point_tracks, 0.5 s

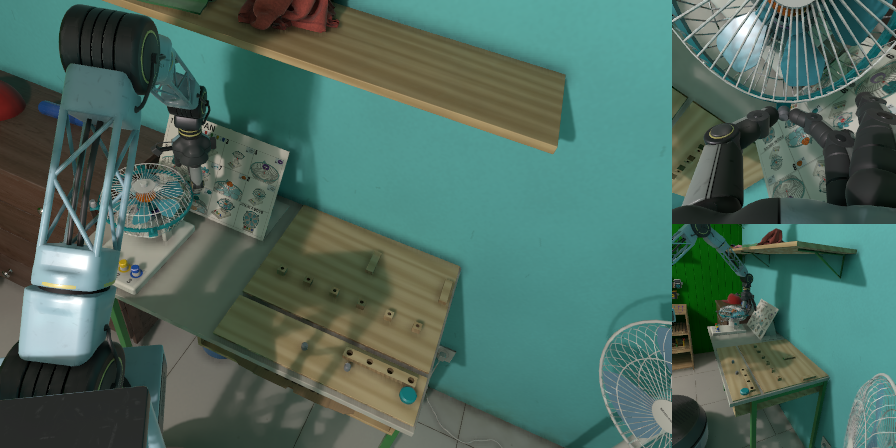R -409 -120 1371, -15 67 73, -36 -72 59, 12, tips 0 -19 176, 30 101 174, 0 17 178, -30 97 176. Camera 1151, 14 -69 -71
0: (191.0, 149.1, 1.284)
1: (195.0, 185.4, 1.361)
2: (192.9, 177.9, 1.380)
3: (0.000, -0.019, 0.176)
4: (0.030, 0.101, 0.174)
5: (0.000, 0.017, 0.178)
6: (-0.030, 0.097, 0.176)

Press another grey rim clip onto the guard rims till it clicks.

0: (191.0, 151.5, 1.288)
1: (194.6, 186.1, 1.369)
2: (193.3, 181.5, 1.381)
3: (0.000, 0.014, 0.157)
4: (0.030, 0.103, 0.172)
5: (0.000, -0.031, 0.146)
6: (-0.030, 0.099, 0.174)
